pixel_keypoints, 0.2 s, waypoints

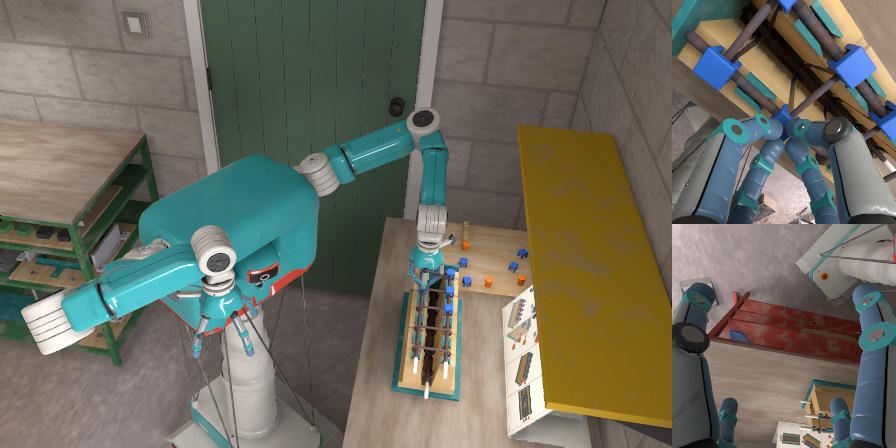R -218 212 1204, -1 78 63, 68 -45 57, 126, tips 0 -73 123, 72 0 123, 0 72 123, -72 0 123. L 233 154 1617, 0 78 62, 99 11 -13, 8, tips 0 12 122, 11 0 122, 0 -10 122, -11 0 122. Base. Camera 1287, 1 -78 -62

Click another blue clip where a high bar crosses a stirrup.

R383594500r500500500 L590536502589588503582586502t500498500i499500500m500500500r501500500 B500500500
